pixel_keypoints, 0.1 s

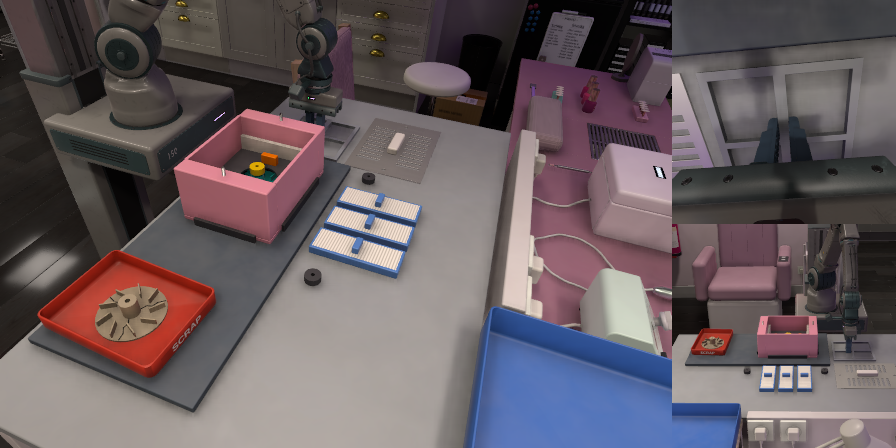R -50 -206 1040, -5 75 65, -93 -27 23, 11. Base. Camera 1399, 5 -76 -65

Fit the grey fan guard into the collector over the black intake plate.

R479288491482363493474361490 B500500500
